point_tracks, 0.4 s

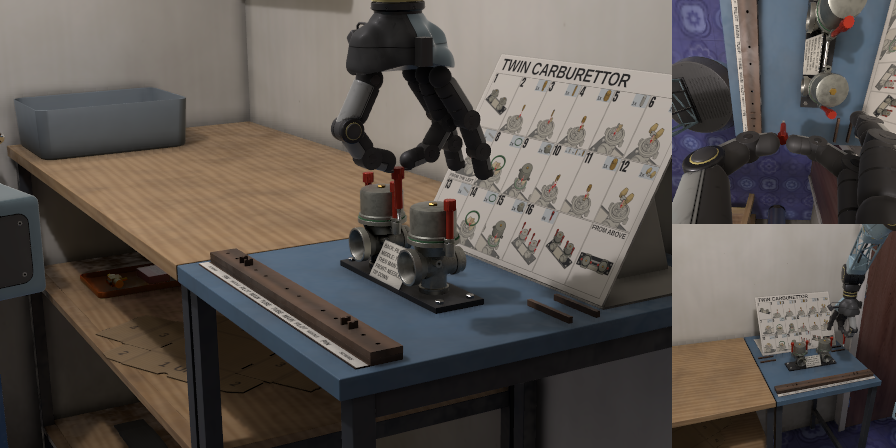R 72 -65 1284, 2 97 25, 90 -12 42, 7, tips 0 -17 158, 30 95 177, 0 13 160, -30 95 177. Base. Camera 1232, -3 -97 -24
0: (397.2, 61.0, 1.255)
1: (387.4, 167.4, 1.278)
2: (408.0, 164.9, 1.290)
3: (0.000, -0.017, 0.158)
4: (0.030, 0.095, 0.177)
5: (0.000, 0.013, 0.160)
6: (-0.030, 0.095, 0.177)
base: (0.000, 0.000, 0.000)

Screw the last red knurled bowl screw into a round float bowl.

0: (411.5, 35.6, 1.341)
1: (408.2, 136.0, 1.361)
2: (413.6, 133.4, 1.379)
3: (0.000, -0.011, 0.154)
5: (0.000, 0.005, 0.155)
